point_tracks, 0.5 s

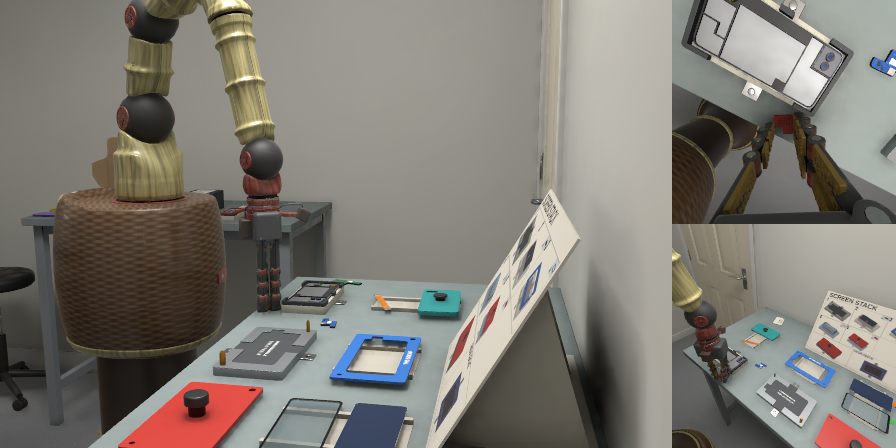R -138 149 1391, 2 99 16, 31 15 -94, 27. Camera 389, -2 -99 -16
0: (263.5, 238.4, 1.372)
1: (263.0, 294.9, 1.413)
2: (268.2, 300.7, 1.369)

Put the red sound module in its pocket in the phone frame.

0: (266.3, 215.9, 1.374)
1: (264.3, 273.6, 1.411)
2: (273.2, 277.5, 1.375)
